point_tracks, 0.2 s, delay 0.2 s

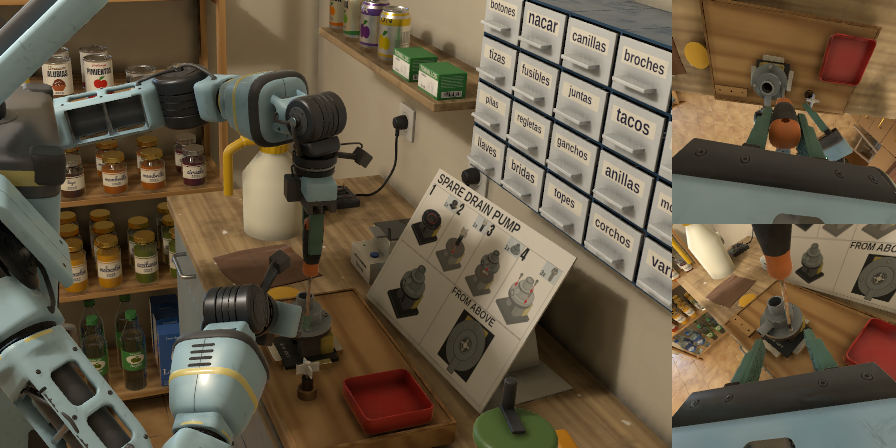R -79 151 1390, 29 15 94, 93 17 -31, 55. L -39 27 1390, -4 91 42, 25 42 -87, 33. Base. Camera 877, 3 -91 -42
0: (258.0, 312.9, 1.277)
1: (264.8, 312.3, 1.402)
2: (307.3, 322.0, 1.379)
10: (313.3, 170.5, 1.339)
11: (314.7, 247.4, 1.367)
12: (307.4, 233.1, 1.413)
base: (0.000, 0.000, 0.000)

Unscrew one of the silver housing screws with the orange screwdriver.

0: (258.0, 312.9, 1.277)
1: (264.8, 312.4, 1.402)
2: (307.3, 322.0, 1.379)
10: (313.0, 174.8, 1.340)
11: (309.6, 246.9, 1.382)
12: (312.0, 241.5, 1.400)
